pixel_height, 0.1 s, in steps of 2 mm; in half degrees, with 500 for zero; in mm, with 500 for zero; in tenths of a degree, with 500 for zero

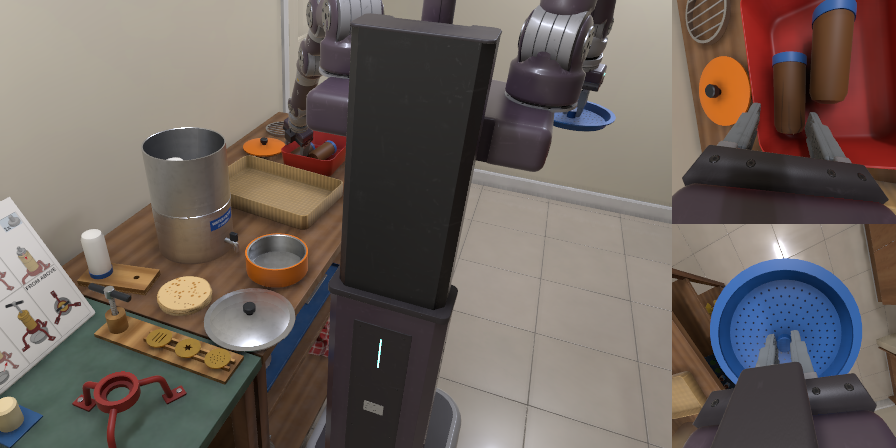R 624 457 1279, 14 97 20, 83 0 -56, 21. L -108 750 1627, -10 86 50, 69 42 -59, 64. Base. Camera 1579, 2 54 84, 100 -3 0

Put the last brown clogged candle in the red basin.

R572108561500500500495 L295145417498499499501 B500500500
